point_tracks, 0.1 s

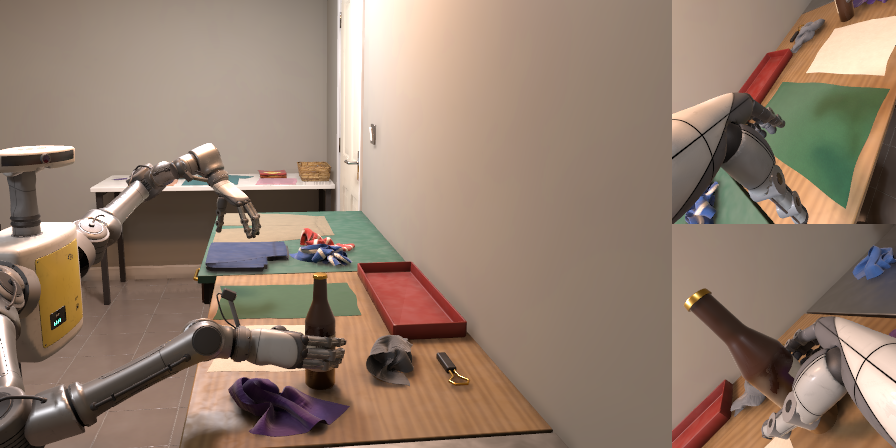R -35 229 1215, 60 10 80, 79 13 -60, 88, tips 10 -1 134, 25 103 136, 6 104 135, -11 104 131. L -298 21 1792, -1 98 21, -88 -10 46, 104, tips 9 10 133, 25 -112 135, 7 -113 135, -11 -113 131. Base. Camera 571, 1 -98 -21
0: (276.3, 342.4, 1.120)
1: (296.8, 332.5, 1.248)
2: (338.7, 346.0, 1.183)
3: (0.010, -0.001, 0.134)
4: (0.025, 0.103, 0.136)
5: (0.006, 0.104, 0.135)
6: (-0.011, 0.104, 0.131)
10: (231.6, 189.4, 1.767)
11: (215.9, 227.9, 1.820)
12: (250.2, 232.5, 1.764)
13: (0.009, 0.010, 0.133)
14: (0.025, -0.112, 0.135)
15: (0.007, -0.113, 0.135)
16: (-0.011, -0.113, 0.131)
base: (0.000, 0.000, 0.000)

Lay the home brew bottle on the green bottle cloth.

0: (276.6, 342.4, 1.119)
1: (300.2, 333.5, 1.242)
2: (335.6, 344.9, 1.187)
3: (0.011, 0.008, 0.134)
4: (0.025, 0.093, 0.135)
5: (0.006, 0.093, 0.135)
6: (-0.011, 0.094, 0.131)
10: (231.6, 189.4, 1.767)
11: (215.9, 227.9, 1.821)
12: (250.2, 232.5, 1.764)
